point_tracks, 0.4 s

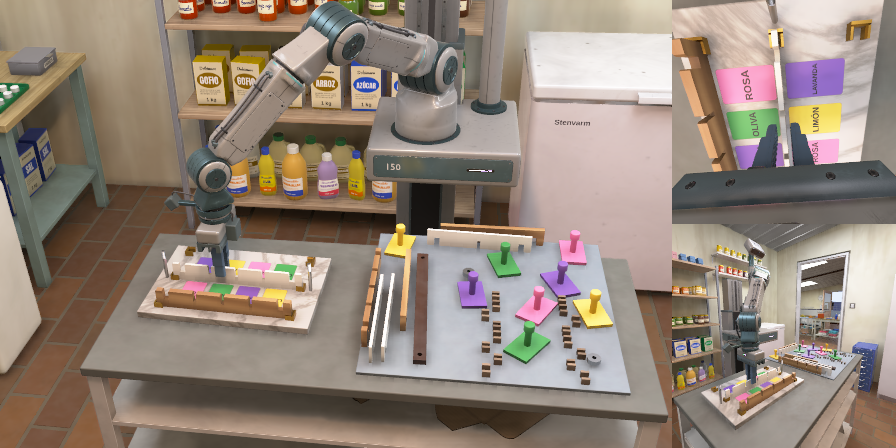R -230 88 1653, 4 84 54, 19 -53 82, 16. Base. Camera 1009, -3 -84 -54
0: (214.4, 216.0, 1.589)
1: (218.5, 271.4, 1.639)
2: (223.8, 261.3, 1.668)
base: (0.000, 0.000, 0.000)

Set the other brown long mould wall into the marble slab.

0: (232.9, 194.8, 1.565)
1: (237.6, 251.8, 1.614)
2: (240.4, 241.9, 1.644)
